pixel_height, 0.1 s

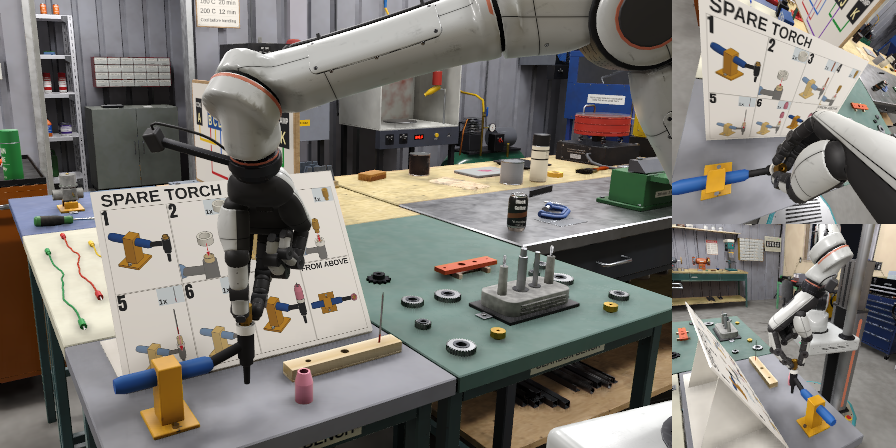R -120 318 779, -5 97 -25, 10 26 96, 9, tips 22 50 176, 34 79 177, 9 82 178, -14 61 79, -31 59 72. Base. Camera 459, 0 25 97, 100 -1 0

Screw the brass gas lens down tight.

R245303142499552499491t501513496i499493498m499490496r500500500l501500500 B500500500
